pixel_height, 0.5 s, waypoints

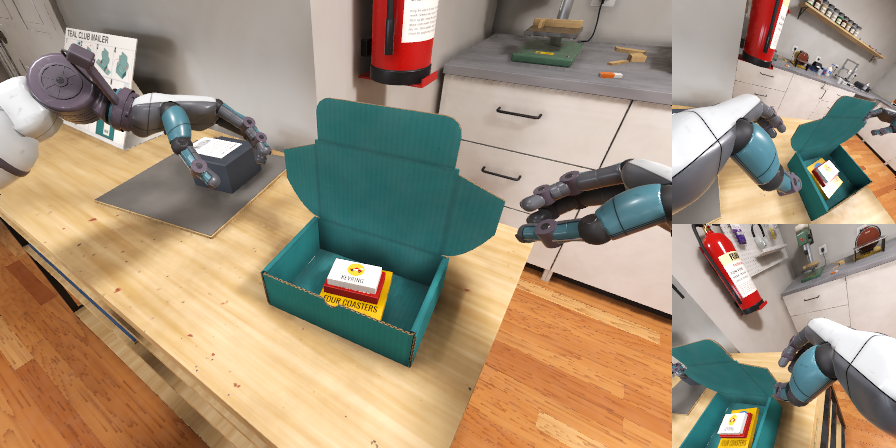R 230 261 331, -71 57 41, 50 -1 87, 30, tips 21 33 153, 30 83 154, 6 83 154. L -169 266 505, 65 60 -47, -59 1 -80, 85, tips 21 -5 153, 30 -111 155, 5 -111 154. Base. Camera 441, -2 62 79, 100 3 0

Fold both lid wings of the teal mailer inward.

R537218179500500500499t500500500i500501500m500499500 L260152176498480499501t500500500i500500500m500500500 B500500500
